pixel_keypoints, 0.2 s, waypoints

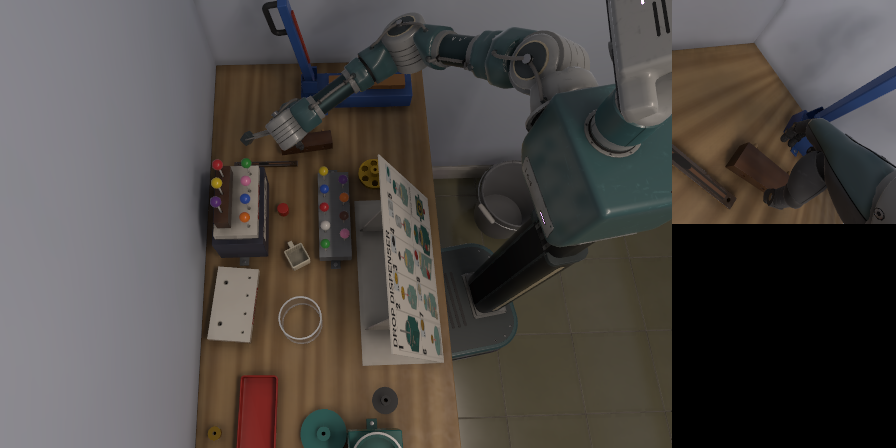R -98 -246 1365, 21 29 93, -16 -93 33, 74, tips 15 2 124, 24 91 126, 6 91 125, -10 40 66, -21 39 59. Camera 1268, 1 -34 -94

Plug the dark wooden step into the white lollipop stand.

R450337511466390512462349509t500506500i500496500m500495500r500500500l501500500
